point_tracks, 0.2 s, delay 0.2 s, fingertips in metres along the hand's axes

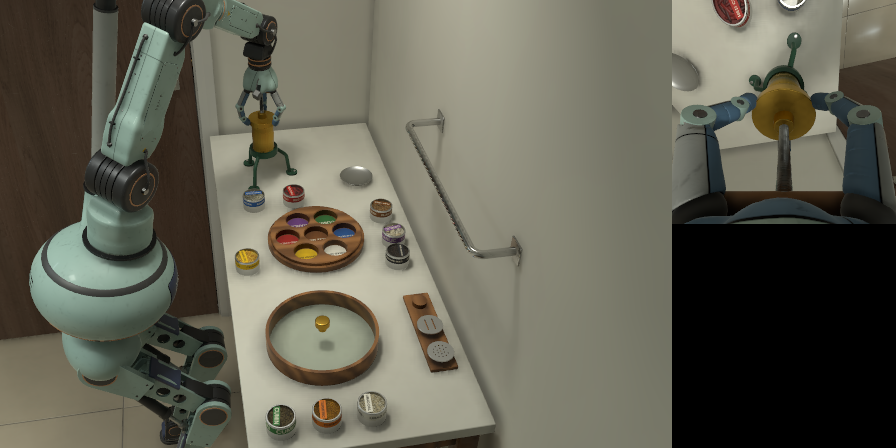R -197 -286 2065, -2 78 62, -86 -34 39, 67, tips 0 -41 146, 36 21 146, -36 21 146. Base. Camera 1247, 2 -78 -62
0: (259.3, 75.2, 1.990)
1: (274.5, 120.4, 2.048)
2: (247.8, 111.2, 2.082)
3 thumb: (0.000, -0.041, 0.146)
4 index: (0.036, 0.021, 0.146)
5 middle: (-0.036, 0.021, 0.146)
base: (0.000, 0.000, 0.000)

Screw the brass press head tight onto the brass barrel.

0: (259.2, 75.1, 1.991)
1: (262.5, 122.6, 2.037)
2: (259.7, 109.1, 2.092)
3 thumb: (0.000, -0.022, 0.141)
4 index: (0.011, 0.007, 0.138)
5 middle: (-0.011, 0.005, 0.137)
